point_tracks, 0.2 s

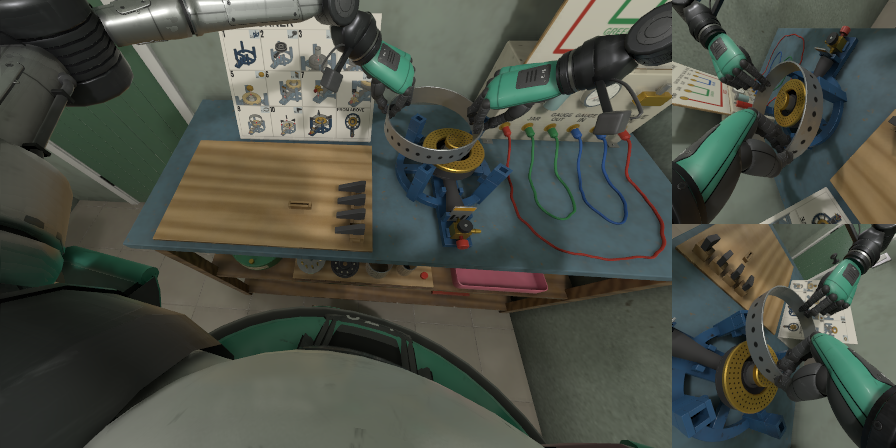R 308 -208 473, 11 13 99, -96 -23 14, 0, tips 15 41 124, 24 52 126, 7 53 125, -10 43 56, -22 41 51. L 117 -256 501, 12 14 98, -96 -24 15, 0, tips 15 -42 124, 24 -53 126, 6 -54 124, -10 -42 56, -22 -41 51. Base. Head 14 57. Camera 512, -2 -47 -88
0: (521.8, 81.5, 0.354)
1: (486.2, 125.2, 0.471)
2: (476.2, 123.7, 0.474)
3: (0.015, 0.041, 0.124)
4: (0.024, 0.052, 0.126)
5: (0.007, 0.053, 0.125)
6: (-0.010, 0.043, 0.056)
7: (-0.022, 0.041, 0.051)
10: (394.8, 63.5, 0.383)
11: (382.7, 107.7, 0.503)
12: (391.6, 109.1, 0.500)
13: (0.015, -0.042, 0.124)
14: (0.024, -0.053, 0.126)
15: (0.006, -0.054, 0.124)
16: (-0.010, -0.042, 0.056)
17: (-0.022, -0.041, 0.051)
base: (0.000, 0.000, 0.000)
head: (0.248, 0.999)

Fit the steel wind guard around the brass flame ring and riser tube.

0: (551.8, 84.5, 0.354)
1: (510.0, 127.9, 0.471)
2: (499.8, 126.2, 0.474)
3: (0.021, 0.081, 0.098)
4: (0.018, 0.030, 0.113)
5: (0.004, 0.033, 0.113)
6: (-0.010, 0.044, 0.055)
7: (-0.021, 0.041, 0.052)
10: (423.5, 65.2, 0.385)
11: (405.4, 108.6, 0.505)
12: (414.4, 110.1, 0.501)
13: (0.021, -0.081, 0.099)
14: (0.017, -0.029, 0.113)
15: (0.004, -0.034, 0.112)
17: (-0.021, -0.041, 0.051)
